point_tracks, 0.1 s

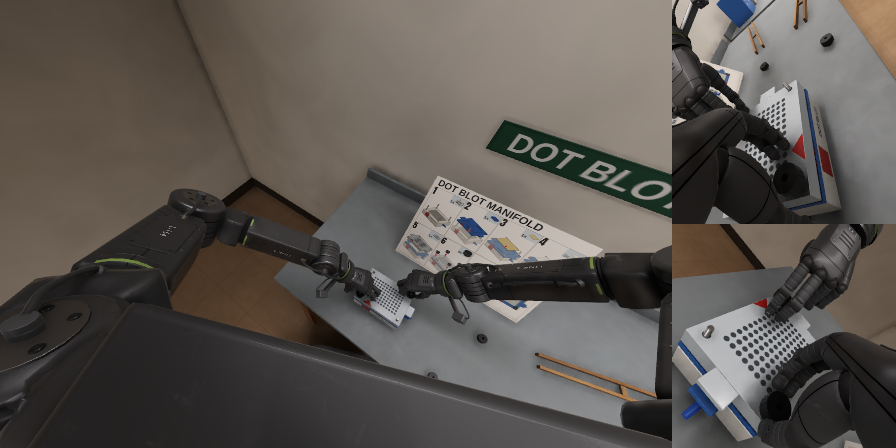R 223 209 670, 0 55 83, -92 -32 21, 28, tips 13 19 104, 20 60 105, 5 60 105, -8 34 55, -18 33 50. L 73 209 676, 4 56 83, -97 -18 17, 65, tips 13 0 105, 20 -78 105, 5 -77 104, -9 -34 56, -18 -33 50. Base. Camera 749, 0 -55 -83
0: (422.7, 279.0, 0.570)
1: (417.6, 295.9, 0.664)
2: (401.7, 289.8, 0.675)
3: (0.013, 0.019, 0.104)
4: (0.020, 0.060, 0.105)
5: (0.005, 0.060, 0.105)
6: (-0.008, 0.034, 0.055)
7: (-0.018, 0.033, 0.050)
10: (361.5, 278.5, 0.576)
11: (345.5, 289.1, 0.683)
12: (373.3, 295.8, 0.668)
13: (0.013, 0.000, 0.105)
14: (0.020, -0.078, 0.105)
15: (0.005, -0.077, 0.104)
16: (-0.009, -0.034, 0.056)
17: (-0.018, -0.033, 0.050)
base: (0.000, 0.000, 0.000)

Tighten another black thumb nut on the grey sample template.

0: (423.0, 279.0, 0.570)
1: (415.9, 298.6, 0.661)
2: (404.0, 287.5, 0.679)
4: (0.020, 0.055, 0.105)
5: (0.005, 0.056, 0.105)
6: (-0.009, 0.034, 0.055)
7: (-0.018, 0.032, 0.050)
10: (362.5, 280.5, 0.587)
11: (344.1, 290.1, 0.693)
12: (372.6, 297.4, 0.681)
13: (0.013, 0.000, 0.104)
14: (0.019, -0.080, 0.106)
15: (0.005, -0.084, 0.107)
16: (-0.009, -0.034, 0.055)
